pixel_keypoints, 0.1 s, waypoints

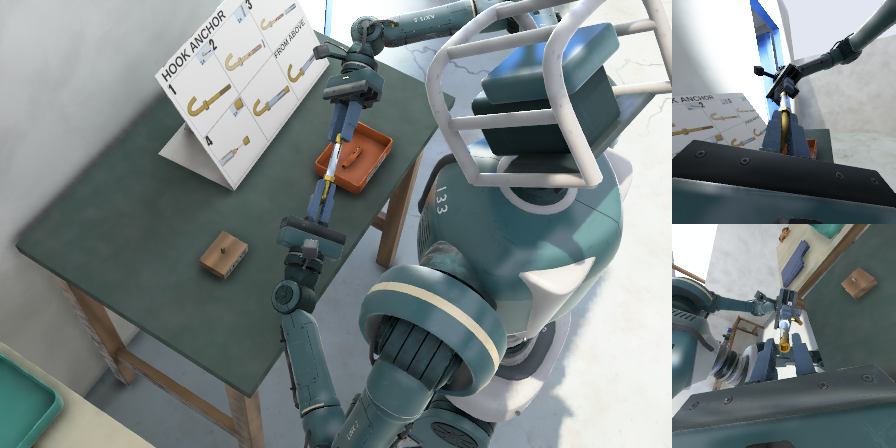R 8 -162 1296, -25 93 -25, -68 1 73, 23. L -19 -64 1274, 26 -93 25, 90 32 29, 9. Base. Camera 2043, 6 -52 -85

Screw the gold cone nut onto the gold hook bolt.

R519281500514372514493361486 L473540499495446491486445507 B500500500
